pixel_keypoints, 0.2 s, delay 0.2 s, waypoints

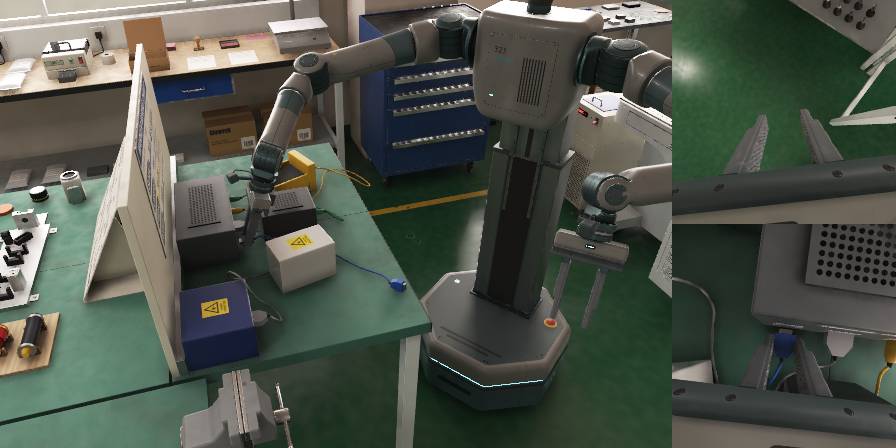R -254 39 1552, -29 83 49, -25 -55 79, 30. L 469 186 1083, -17 96 23, -87 -26 43, 49. Base. Camera 968, -4 -82 -58

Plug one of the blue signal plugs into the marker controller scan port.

R413468498404523506403518491 L748552500713628500749645500
